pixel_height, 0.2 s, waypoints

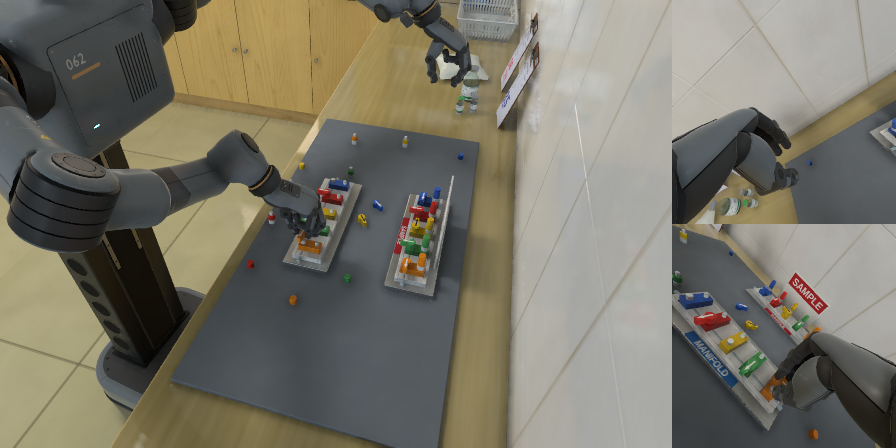R -68 667 688, 1 100 -1, 100 -1 -5, 8, tips 17 34 124, 24 57 125, 6 59 124, -13 42 57. L 257 505 1031, 0 100 0, -98 0 20, 30, tips 17 -24 123, 26 -70 125, 6 -70 125, -13 -40 67. Base. Camera 755, 0 69 72, 100 0 0

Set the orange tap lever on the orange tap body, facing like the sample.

R302230081500496500492t501511497i499493498m500495498r500499501 L444077250500500500501t500500500i500500500m500500500r500500500 B500500500
